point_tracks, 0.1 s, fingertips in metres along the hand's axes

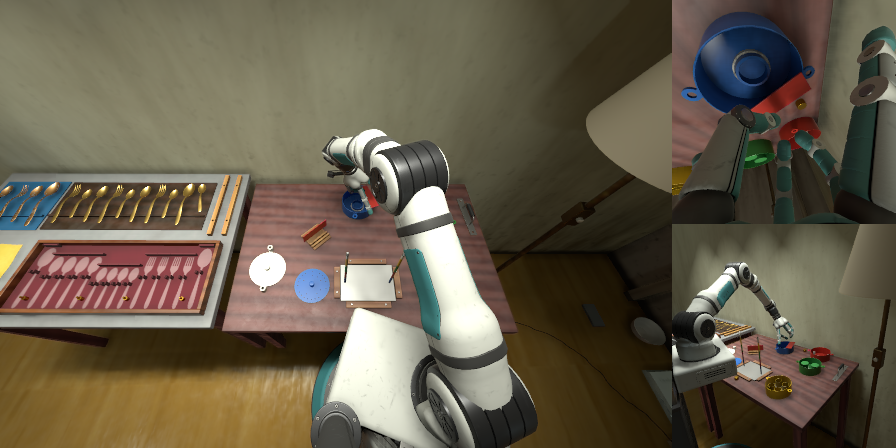R 120 -142 965, 47 31 82, 81 -53 -26, 26, tips 0 -20 145, 109 -36 132, 13 18 146, -12 17 146, -106 -34 136. Base. Camera 847, 0 -54 -84
0: (353.2, 171.2, 0.866)
1: (361.1, 189.6, 0.971)
2: (371.1, 182.8, 0.959)
3 thumb: (0.000, -0.020, 0.145)
4 index: (0.109, -0.036, 0.132)
5 middle: (0.013, 0.018, 0.146)
6 ring: (-0.012, 0.017, 0.146)
7 little: (-0.106, -0.034, 0.136)
base: (0.000, 0.000, 0.000)

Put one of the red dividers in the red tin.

0: (347.3, 176.0, 0.875)
1: (359.4, 191.6, 0.977)
2: (369.4, 183.5, 0.959)
3 thumb: (0.000, -0.023, 0.146)
4 index: (0.113, -0.037, 0.129)
6 ring: (-0.013, 0.019, 0.147)
7 little: (-0.115, -0.037, 0.128)
